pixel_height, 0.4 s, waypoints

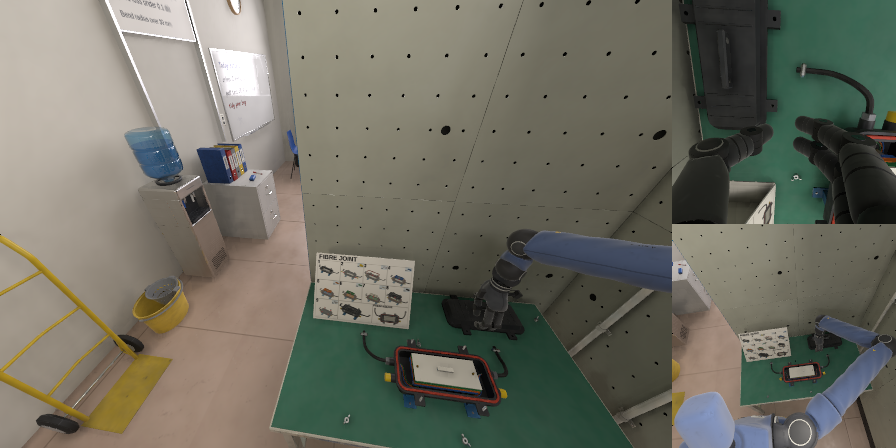R 541 780 494, -1 100 -1, -13 -1 -99, 27, tips 0 -26 177, 15 24 178, -15 24 178. Base. Camera 931, 0 57 82, 100 1 0

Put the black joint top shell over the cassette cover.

R489302101500499499501t500499500i500500500m500500500 B500500500
